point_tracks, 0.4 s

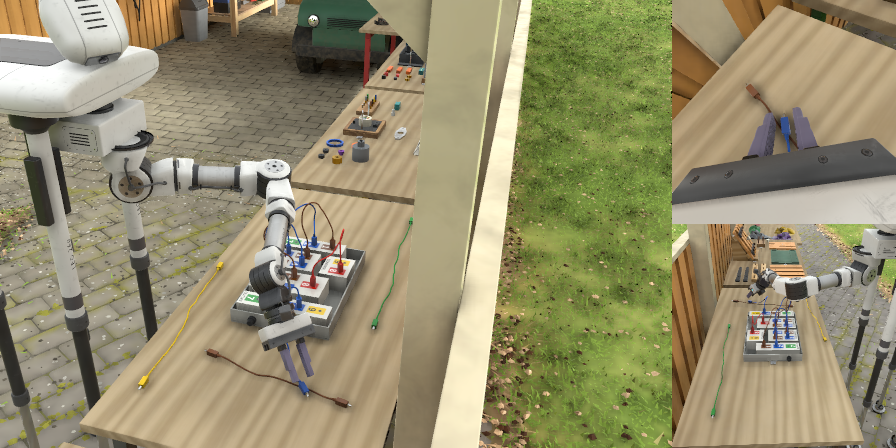R -75 326 1420, 35 93 -15, -85 25 -47, 26. Base. Camera 1026, 2 -88 -48
0: (282.0, 320.7, 1.438)
1: (309.8, 369.1, 1.431)
2: (291.5, 376.6, 1.410)
base: (0.000, 0.000, 0.000)

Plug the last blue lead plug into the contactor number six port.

0: (283.0, 324.4, 1.444)
1: (310.1, 373.0, 1.437)
2: (291.9, 380.3, 1.416)
